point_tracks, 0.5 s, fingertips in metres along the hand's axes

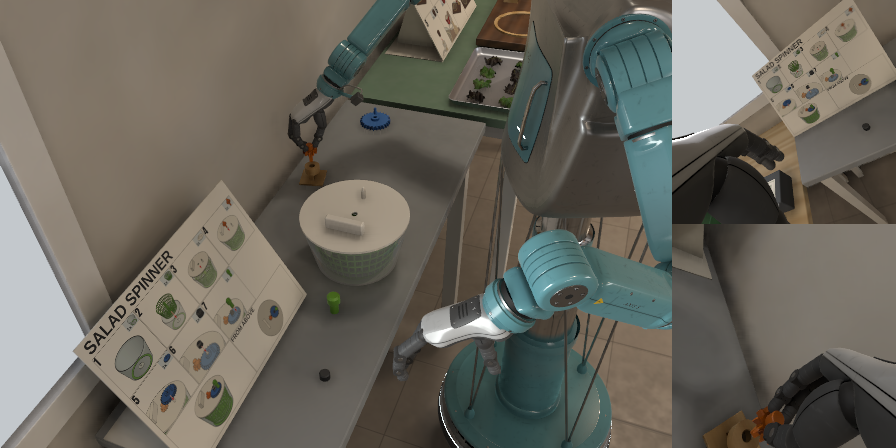R -62 -192 1579, 6 74 67, -98 18 -12, 8, tips 15 36 123, 23 60 125, 6 59 124. L 147 186 862, 6 75 66, 100 -1 -8, 96, tips 15 12 123, 21 -106 124, 4 -106 125. Base. Camera 1006, -6 -75 -66
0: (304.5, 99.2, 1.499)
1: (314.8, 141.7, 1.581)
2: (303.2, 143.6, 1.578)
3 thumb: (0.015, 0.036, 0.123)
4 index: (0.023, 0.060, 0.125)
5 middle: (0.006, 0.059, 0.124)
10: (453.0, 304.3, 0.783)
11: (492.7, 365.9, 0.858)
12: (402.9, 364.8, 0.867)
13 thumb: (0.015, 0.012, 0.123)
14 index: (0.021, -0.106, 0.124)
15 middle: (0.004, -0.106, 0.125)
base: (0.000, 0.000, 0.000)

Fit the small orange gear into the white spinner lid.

0: (310.3, 91.6, 1.422)
1: (319.2, 137.2, 1.503)
2: (310.5, 138.3, 1.502)
3 thumb: (0.016, 0.045, 0.120)
4 index: (0.023, 0.055, 0.123)
5 middle: (0.006, 0.055, 0.123)
10: (452.9, 304.2, 0.783)
11: (492.6, 365.7, 0.858)
12: (402.9, 364.7, 0.867)
